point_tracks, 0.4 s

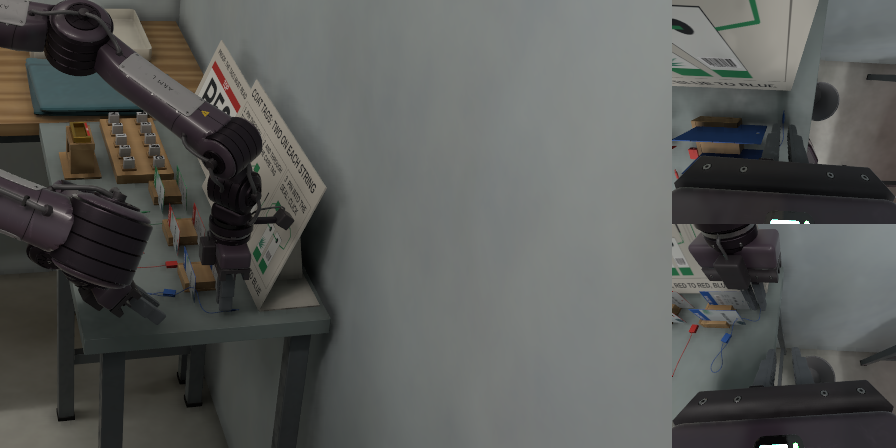R -277 130 1692, 55 52 65, 43 49 -76, 22. L -180 122 1810, -12 86 50, 27 51 -82, 10. Base. Camera 1050, 12 -86 -50
0: (97.0, 269.8, 1.613)
1: (147.6, 301.4, 1.707)
2: (156.1, 316.7, 1.676)
10: (229.1, 235.3, 1.750)
11: (225.2, 303.9, 1.797)
12: (221.7, 293.4, 1.822)
base: (0.000, 0.000, 0.000)

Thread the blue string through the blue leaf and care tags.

0: (97.0, 269.7, 1.613)
1: (147.5, 301.3, 1.708)
2: (156.0, 316.5, 1.676)
10: (227.8, 242.0, 1.759)
11: (225.0, 310.3, 1.806)
12: (220.9, 299.9, 1.831)
